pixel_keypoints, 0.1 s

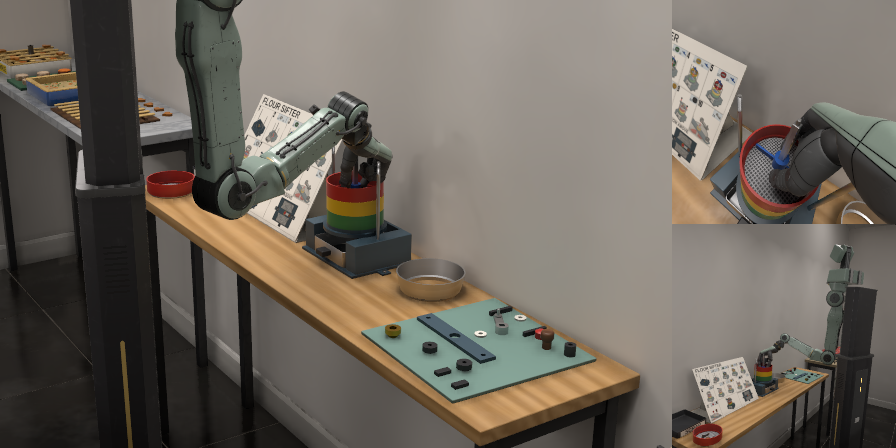R 45 -92 2515, -24 80 56, 72 -24 65, 21, tips 19 28 149, 20 84 150, 8 53 84, -14 48 77. Base. Camera 966, 0 -94 -35

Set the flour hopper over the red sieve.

R532369499513438500524433498t500500500i499500500m499500503r500500501 B500500500
